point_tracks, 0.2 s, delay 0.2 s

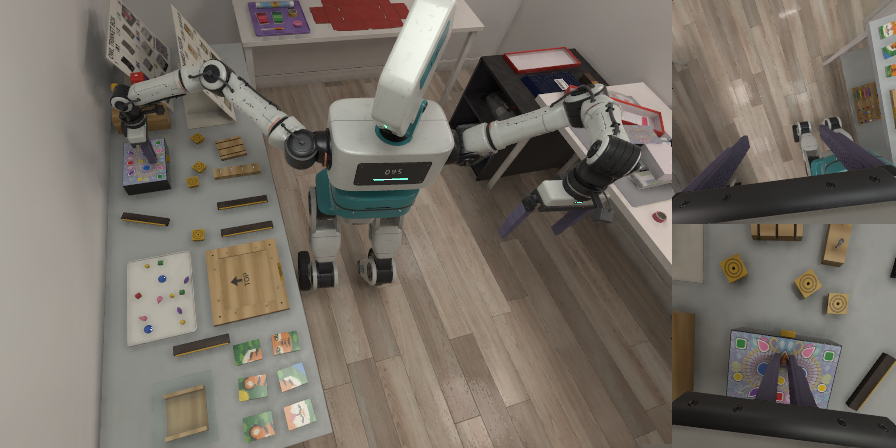R -651 -235 1298, -10 52 85, 27 84 -48, 15. L 460 14 864, -10 51 85, -99 4 -15, 128. Base. Camera 1121, 10 -51 -85
0: (139.2, 131.7, 1.196)
1: (150.9, 152.8, 1.306)
2: (151.2, 160.2, 1.289)
10: (562.2, 200.3, 0.762)
11: (501.1, 230.6, 0.853)
12: (558.3, 227.7, 0.875)
base: (0.000, 0.000, 0.000)

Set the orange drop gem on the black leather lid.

0: (139.2, 131.7, 1.196)
1: (150.9, 151.2, 1.310)
2: (151.3, 161.8, 1.286)
10: (562.1, 200.3, 0.762)
11: (501.0, 230.6, 0.853)
12: (558.3, 227.7, 0.875)
